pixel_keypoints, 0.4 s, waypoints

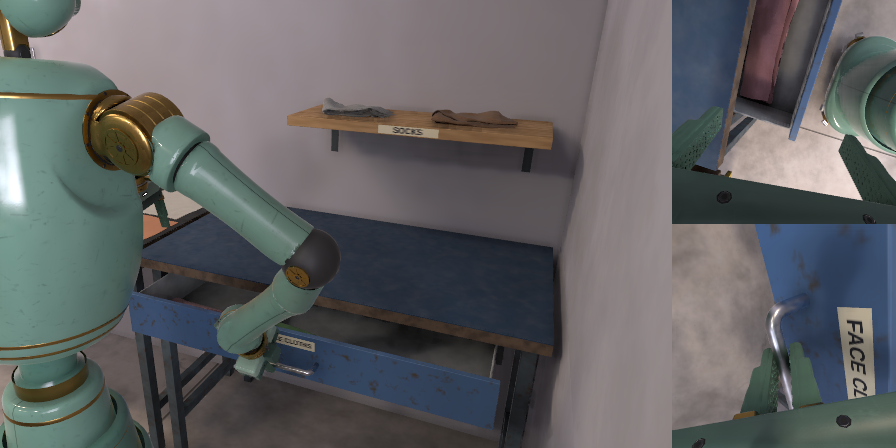R -146 314 1147, 20 54 82, 31 -82 47, 12. L -450 24 1231, 13 88 45, -32 47 -82, 110. Base. Camera 1390, 2 -93 -36

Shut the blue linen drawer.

R435657562450683566453668560 L299446500
